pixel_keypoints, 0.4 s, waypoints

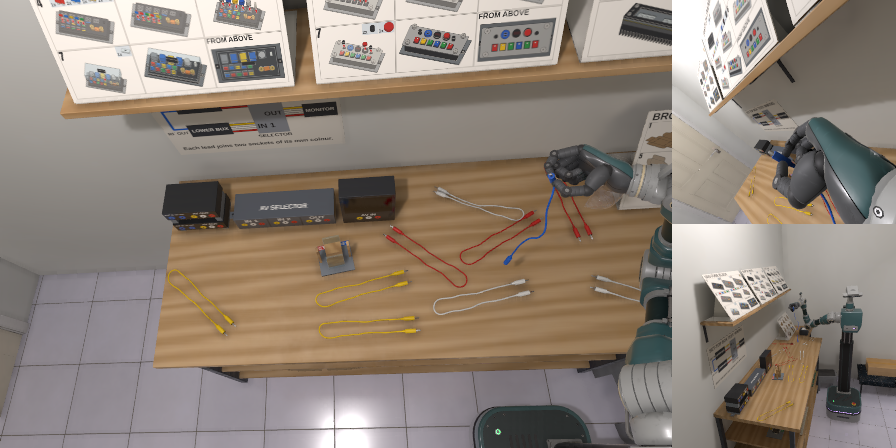R 394 -80 855, -90 39 20, -27 -86 43, 1, tips 18 34 106, 19 56 108, 6 45 62, -10 43 55, -22 42 51. Base. Camera 1276, -10 -41 -91

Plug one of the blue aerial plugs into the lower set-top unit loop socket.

R774394500710440501707430498t501506498i501495497m500500500r500500500l500500500 B500500500
